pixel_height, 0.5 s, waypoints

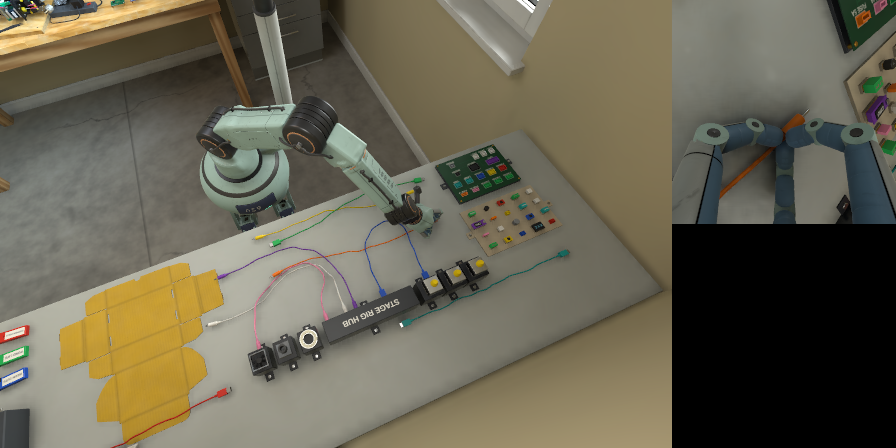R 281 1012 494, 54 81 22, 71 -29 -64, 4, tips 0 -10 133, 9 6 131, -8 6 134. Base. Camera 1019, -4 90 44, 100 4 0

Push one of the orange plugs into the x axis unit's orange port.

R431218033500500500496t500507496i492495496m510493492
